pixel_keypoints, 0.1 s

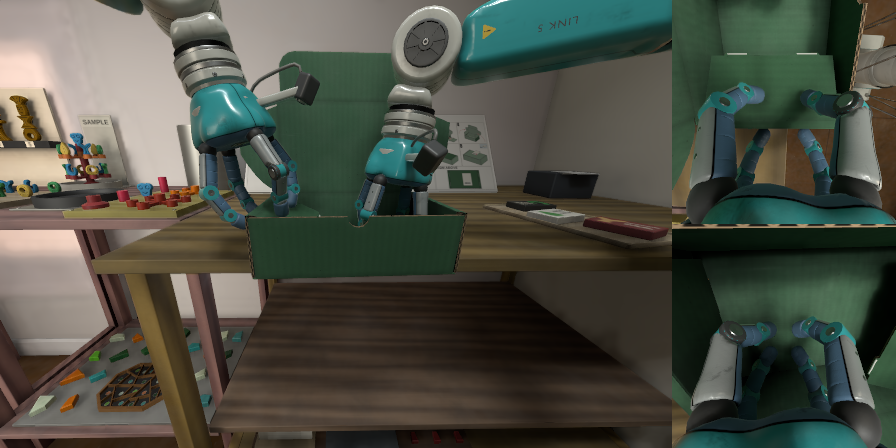R 64 17 312, -16 95 28, -72 -31 63, 26, tips 0 -19 123, 20 0 123, 0 20 124, -19 0 123. L -84 -19 268, 28 91 31, 71 2 -70, 48, tips 0 31 123, 34 0 124, 0 -31 123, -31 0 123. Base. Head 0 17. Camera 125, 0 -96 -30

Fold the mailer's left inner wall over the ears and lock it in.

R566388504560530497531512506t500499501i501500500m500501500r499500501 L407326514446493523419485502t500500500i498500500m500500500r500500500 B500500500
